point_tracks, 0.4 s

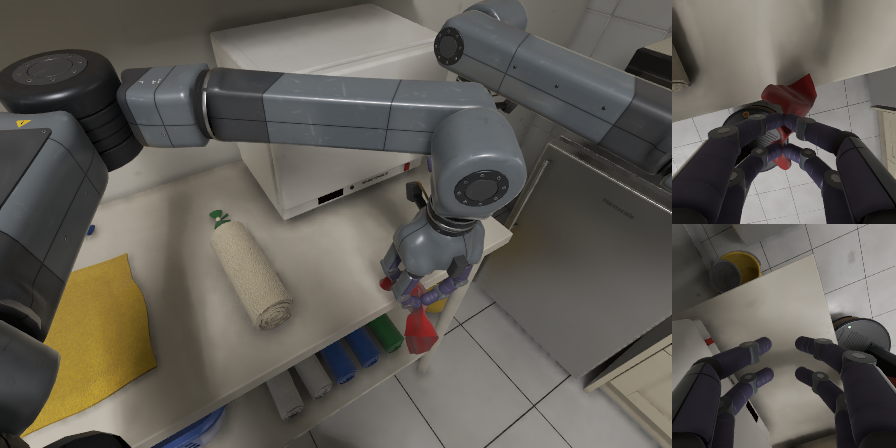R 229 -109 708, 0 68 73, 18 72 -67, 29, tips 22 -24 176, 22 24 176, -22 24 176, -22 -24 176. L 129 100 552, -3 61 79, 96 -19 18, 0, tips 22 9 175, 22 -9 175, -22 -10 177, -22 8 175. Head 14 47. Camera 599, 0 -68 -73
0: (462.7, 117.0, 0.621)
1: (442.0, 162.8, 0.725)
2: (451.6, 177.6, 0.692)
3: (0.022, -0.024, 0.176)
4: (0.022, 0.024, 0.176)
5: (-0.022, 0.024, 0.176)
6: (-0.022, -0.024, 0.176)
10: (435.4, 243.8, 0.457)
11: (421.4, 284.3, 0.554)
12: (409.8, 287.1, 0.550)
13: (0.022, 0.009, 0.175)
14: (0.022, -0.009, 0.175)
15: (-0.022, -0.010, 0.177)
16: (-0.022, 0.008, 0.175)
head: (0.249, 0.822)

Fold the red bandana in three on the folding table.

0: (462.5, 116.7, 0.620)
1: (441.8, 162.6, 0.725)
2: (451.4, 177.4, 0.692)
3: (0.022, -0.025, 0.176)
10: (433.2, 248.6, 0.458)
11: (422.6, 295.4, 0.547)
12: (410.0, 292.2, 0.551)
13: (0.022, -0.012, 0.163)
14: (0.022, 0.022, 0.157)
15: (-0.022, 0.024, 0.157)
16: (-0.022, -0.022, 0.158)
